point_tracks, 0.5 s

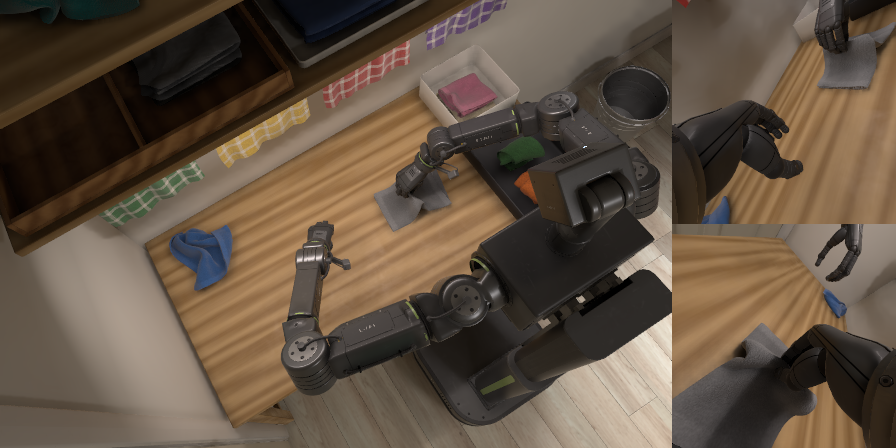R 216 -90 1550, 10 36 93, -86 50 -10, 1, tips 12 36 102, 14 50 106, 3 48 104, -11 43 102, -23 45 92. L -19 50 1446, 10 30 95, -6 95 -29, 42, tips 12 -12 104, 18 -67 105, 3 -67 105, -10 -67 102, -23 -69 92. Base. Camera 2288, -10 -36 -93
0: (410.7, 173.8, 1.439)
1: (412.3, 190.3, 1.551)
2: (406.3, 193.9, 1.549)
3: (0.012, 0.036, 0.102)
4: (0.014, 0.050, 0.106)
5: (0.003, 0.048, 0.104)
6: (-0.011, 0.043, 0.102)
7: (-0.023, 0.045, 0.092)
10: (322.3, 228.6, 1.332)
11: (327.2, 252.4, 1.437)
12: (328.7, 230.3, 1.455)
13: (0.012, -0.012, 0.104)
14: (0.018, -0.067, 0.105)
15: (0.003, -0.067, 0.105)
16: (-0.010, -0.067, 0.102)
17: (-0.023, -0.069, 0.092)
base: (0.000, 0.000, 0.000)

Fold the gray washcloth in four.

0: (410.7, 170.2, 1.420)
1: (412.3, 187.4, 1.532)
2: (406.5, 190.8, 1.530)
3: (0.017, 0.062, 0.087)
4: (0.017, 0.030, 0.097)
5: (0.004, 0.039, 0.100)
7: (-0.023, 0.044, 0.092)
10: (322.3, 228.6, 1.332)
11: (327.1, 252.4, 1.437)
12: (328.6, 230.3, 1.455)
14: (0.018, -0.067, 0.106)
16: (-0.010, -0.068, 0.102)
17: (-0.023, -0.069, 0.091)
